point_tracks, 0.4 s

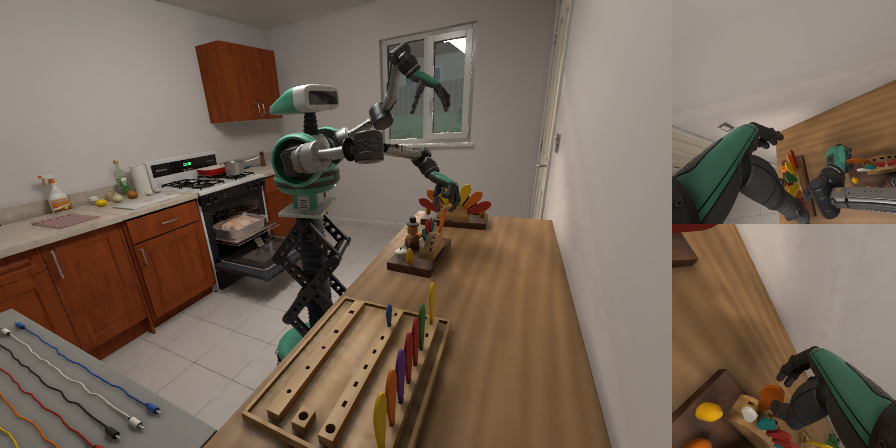R 404 -59 1160, -14 98 -11, 89 7 -44, 27, tips 15 26 124, 23 69 126, 5 68 126, -10 41 61, -22 40 55. L 340 -418 1138, 8 94 33, -97 -1 25, 96, tips 15 12 123, 21 -106 124, 4 -106 125, -13 -107 122, -28 -104 102. Base. Camera 1402, -8 -94 -33
0: (446.9, 175.8, 1.174)
1: (437.1, 206.7, 1.171)
2: (450.4, 207.4, 1.150)
3: (0.015, 0.026, 0.124)
4: (0.023, 0.069, 0.126)
5: (0.005, 0.068, 0.126)
6: (-0.010, 0.041, 0.061)
7: (-0.022, 0.040, 0.055)
10: (428.8, 72.1, 1.099)
11: (411.7, 109.6, 1.153)
12: (444.9, 106.9, 1.124)
13: (0.015, 0.012, 0.123)
14: (0.021, -0.106, 0.124)
15: (0.004, -0.106, 0.125)
16: (-0.013, -0.107, 0.122)
17: (-0.028, -0.104, 0.102)
base: (0.000, 0.000, 0.000)

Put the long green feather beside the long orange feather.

0: (448.2, 167.9, 1.159)
1: (438.1, 199.3, 1.158)
2: (452.0, 199.8, 1.137)
3: (0.015, 0.025, 0.124)
5: (0.006, 0.069, 0.126)
6: (-0.010, 0.041, 0.064)
7: (-0.021, 0.039, 0.059)
